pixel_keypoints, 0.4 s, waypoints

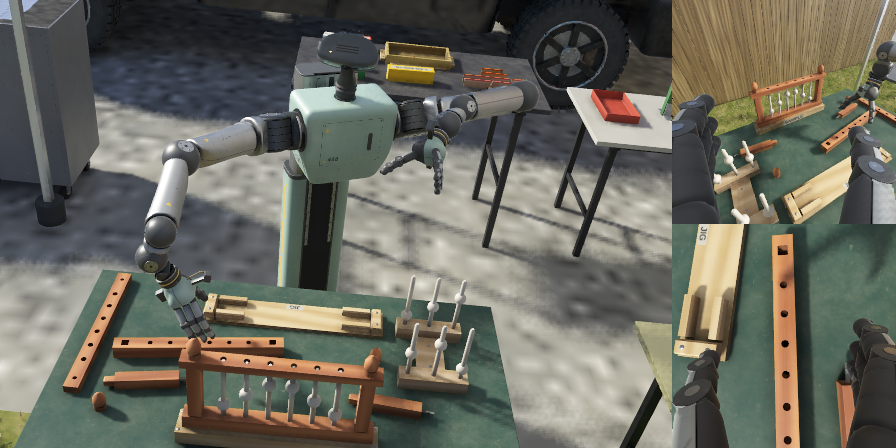R -346 240 1843, 42 69 59, 13 60 -79, 126, tips 0 -75 145, 23 74 147, 0 74 147, -23 74 147. L 196 -123 1833, -49 65 -58, -86 -25 44, 126, tips 0 76 145, 23 -74 147, 0 -74 147, -23 -74 147. Base. Camera 2199, 9 -81 -57

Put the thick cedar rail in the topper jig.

R327584496354603496350660494 L593387500549418500600437500
